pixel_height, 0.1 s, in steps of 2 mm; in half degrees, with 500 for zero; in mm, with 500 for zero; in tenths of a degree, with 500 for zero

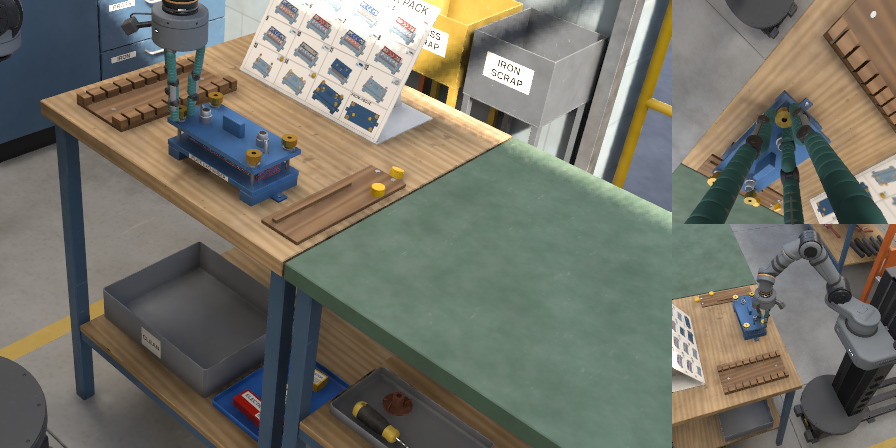R -212 850 1576, 0 100 0, -70 0 72, 26. Base. Camera 1812, 6 57 82, 100 -10 0

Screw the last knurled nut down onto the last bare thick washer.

R179107481500558500491 B500500500
